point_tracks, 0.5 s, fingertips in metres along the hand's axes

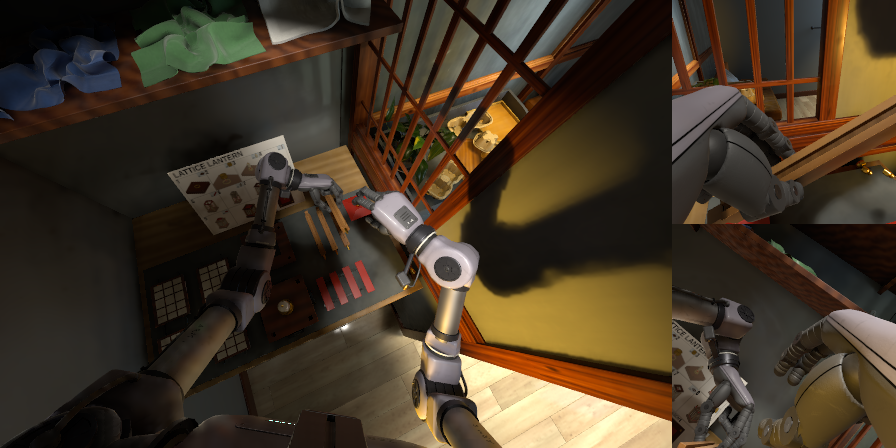R 67 -32 555, -42 -19 89, -51 -76 -40, 42, tips 15 18 124, 23 75 125, 5 75 125, -11 40 66, -27 38 60. L -8 -57 748, 44 70 56, -86 51 4, 15, tips 14 -31 124, 22 -60 126, 5 -61 125, -12 -42 56, -27 -39 52. Base. Camera 949, 0 -36 -93
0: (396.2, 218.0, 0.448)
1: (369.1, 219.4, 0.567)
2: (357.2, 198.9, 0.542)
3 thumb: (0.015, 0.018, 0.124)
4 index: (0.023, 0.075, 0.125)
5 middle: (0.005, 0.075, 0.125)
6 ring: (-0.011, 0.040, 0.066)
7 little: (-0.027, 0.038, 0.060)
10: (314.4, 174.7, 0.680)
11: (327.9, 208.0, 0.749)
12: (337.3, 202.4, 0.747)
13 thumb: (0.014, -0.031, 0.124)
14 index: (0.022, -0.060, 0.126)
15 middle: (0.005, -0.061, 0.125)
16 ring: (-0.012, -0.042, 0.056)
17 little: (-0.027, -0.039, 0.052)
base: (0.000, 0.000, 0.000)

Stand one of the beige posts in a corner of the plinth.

0: (396.2, 217.9, 0.448)
1: (369.1, 219.4, 0.567)
2: (357.2, 198.9, 0.542)
3 thumb: (0.015, 0.018, 0.125)
6 ring: (-0.011, 0.040, 0.067)
10: (325.2, 157.9, 0.629)
11: (344.0, 195.7, 0.679)
12: (349.8, 192.0, 0.677)
13 thumb: (0.020, -0.063, 0.111)
14 index: (0.020, -0.040, 0.118)
15 middle: (0.005, -0.048, 0.119)
16 ring: (-0.012, -0.043, 0.056)
17 little: (-0.028, -0.040, 0.050)
